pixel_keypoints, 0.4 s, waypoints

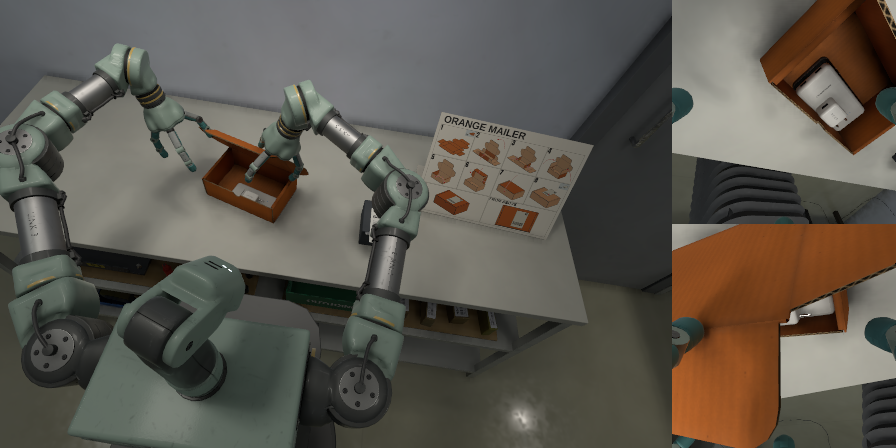R -173 -149 978, -44 43 79, 30 90 -32, 118, tips 0 -67 147, 58 34 147, -58 34 147. L -385 -191 997, 23 62 75, 60 -70 40, 133, tips 0 75 147, 64 -37 147, -64 -37 146. Base. Camera 1754, 9 -54 -84

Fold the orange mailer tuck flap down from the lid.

R450350457426360463441434459t500501499i500500500m500500500 L319340502366366508328427494t500502500i502499500m498499500 B500500500
